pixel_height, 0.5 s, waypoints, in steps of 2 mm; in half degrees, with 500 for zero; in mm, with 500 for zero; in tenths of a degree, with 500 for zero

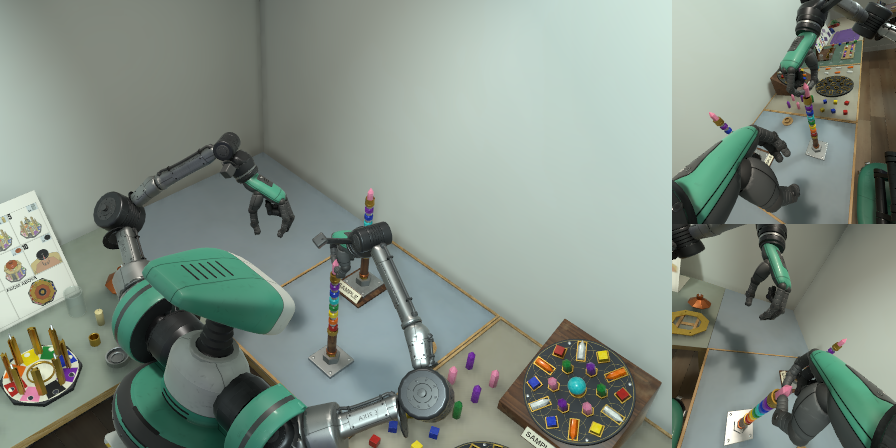R 42 1177 1246, -15 99 1, -21 -4 98, 3, tips 18 33 106, 18 58 108, 6 44 66, -10 42 59, -22 40 54. L -117 1170 1369, -2 95 -31, -100 -1 5, 39, tips 15 -20 125, 24 -74 125, 6 -74 126, -10 -40 66, -21 -39 59. Base. Camera 2257, 2 64 77, 100 -4 0

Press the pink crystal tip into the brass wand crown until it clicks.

R335270536500500500497t501516491i503484490m500501496r499502497l500501498 L268229543501501499500t500500500i500500500m500500500r500500500l501500500 B500500500
